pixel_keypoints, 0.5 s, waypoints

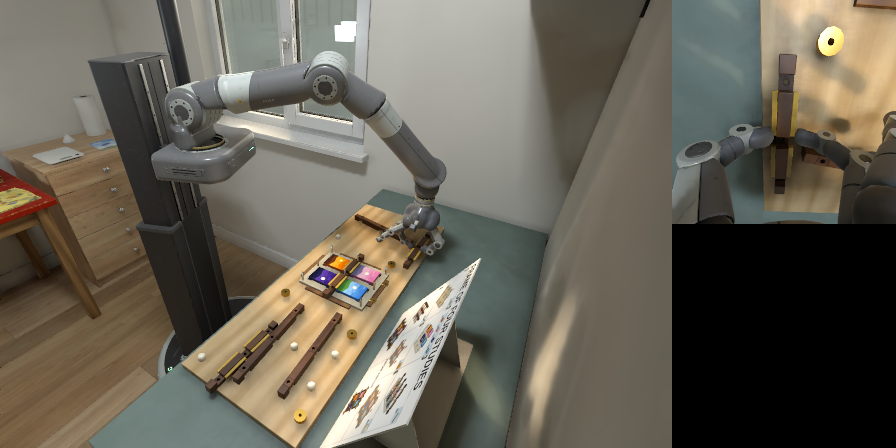R 271 85 1155, -1 84 54, -85 -29 45, 25, tips 0 -25 158, 30 124 157, 0 23 160, -30 122 159. Base. Camera 729, 1 -84 -54

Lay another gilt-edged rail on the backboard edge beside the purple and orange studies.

R584491501583538503574534499t500506500i500500500m500495500r500503498 B500500500
